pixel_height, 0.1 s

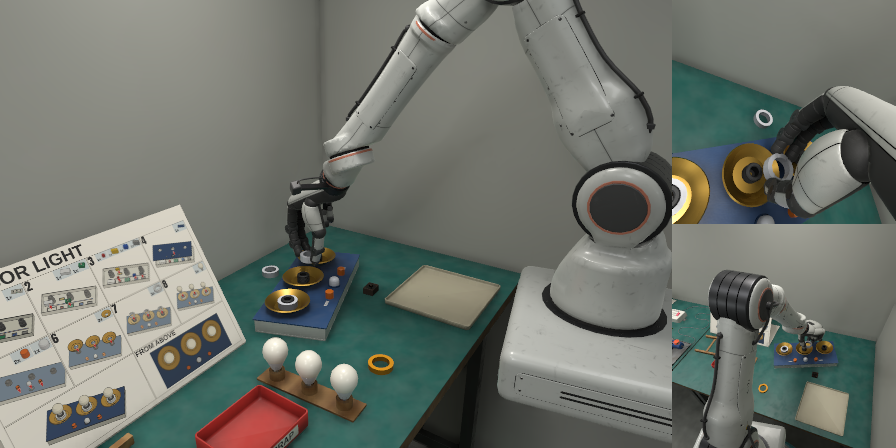R -69 490 1045, 0 100 0, -55 -1 84, 33, tips 21 40 176, 34 93 178, 9 95 178, -14 61 80, -31 59 72. Base. Camera 594, 0 37 93, 100 1 0

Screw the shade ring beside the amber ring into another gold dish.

R302258091501500500485t502518496i498490497m500491497r500500500l501500500 B500500500
